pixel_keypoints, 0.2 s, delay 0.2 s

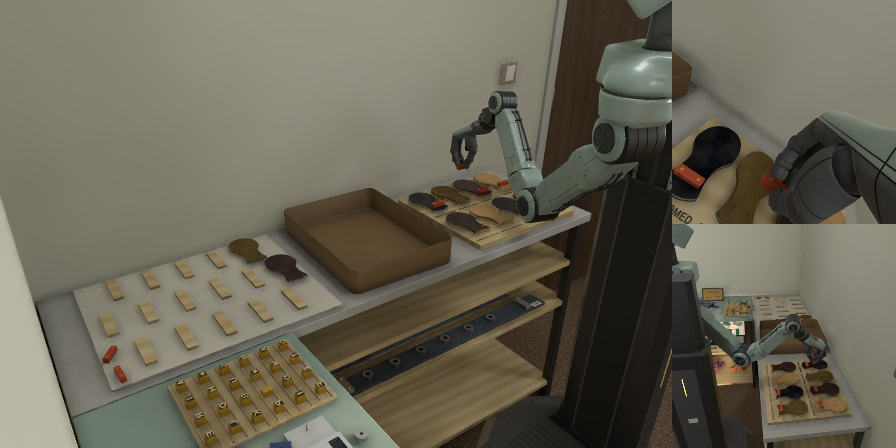R 430 -206 1963, 2 89 45, -53 -38 76, 8, tips 20 43 148, 31 70 149, 7 69 149, -14 52 67. Base. Camera 879, -2 -89 -45

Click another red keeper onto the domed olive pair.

R628365503627418505623416501t502520493i498489496m500490495r500500500 B500500500
